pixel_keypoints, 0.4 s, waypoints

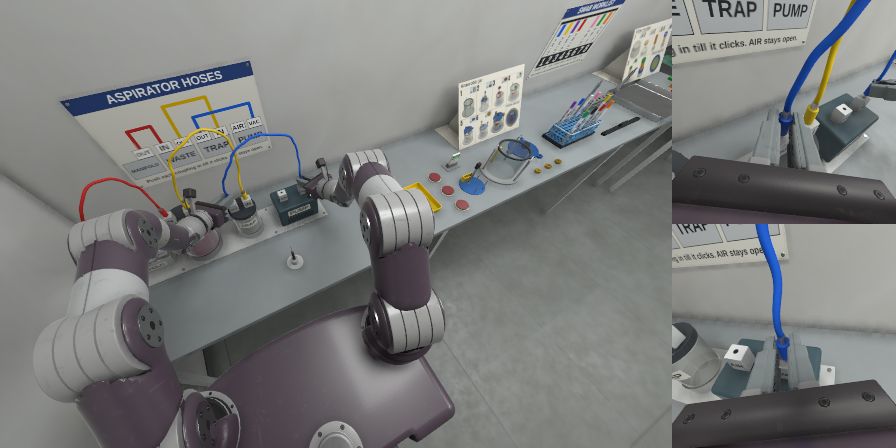R -123 -160 943, -67 -31 68, 69 -60 41, 15. L -359 -82 847, 21 -55 81, 97 19 -12, 15. Base. Camera 863, 0 -57 -82

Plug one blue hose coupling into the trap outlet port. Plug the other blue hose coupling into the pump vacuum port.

R486451519464442521468438515 L371497522396470522391468520 B500500500
